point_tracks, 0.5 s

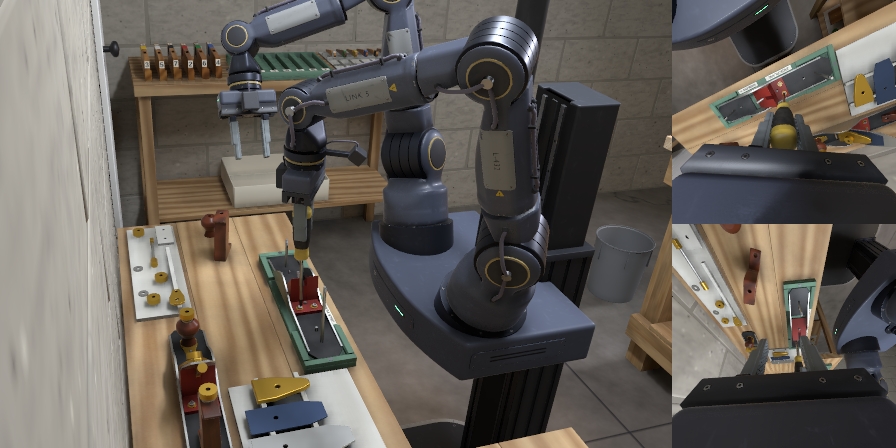R -167 -142 1351, 11 99 -1, 95 -10 29, 46. L -56 8 1169, -4 88 47, -21 46 -86, 29. Base. Camera 1612, 6 -88 -47
0: (244.9, 91.7, 1.353)
1: (234.8, 152.6, 1.342)
2: (267.4, 150.4, 1.361)
10: (303.7, 163.4, 1.112)
11: (298.7, 234.2, 1.148)
12: (305.8, 221.1, 1.191)
base: (0.000, 0.000, 0.000)

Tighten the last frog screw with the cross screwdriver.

0: (244.9, 91.7, 1.353)
1: (234.9, 152.6, 1.342)
2: (267.4, 150.4, 1.361)
10: (304.4, 162.1, 1.111)
11: (301.6, 229.1, 1.159)
12: (303.7, 223.6, 1.177)
